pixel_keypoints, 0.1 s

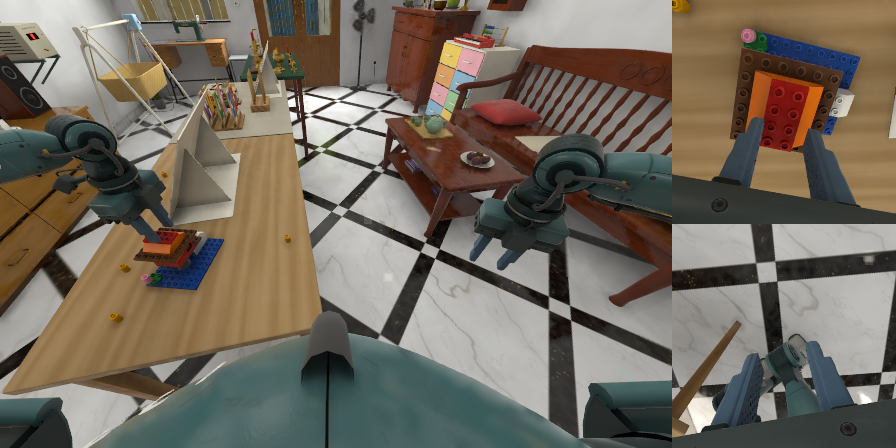R 299 68 439, 0 70 72, 91 30 -30, 39. L -390 12 497, 1 69 72, 9 -72 69, 36. Base. Head -1 46. Camera 508, 0 -69 -72

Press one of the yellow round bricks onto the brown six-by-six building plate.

R687483500 L314433523353487519339513520 B500500500
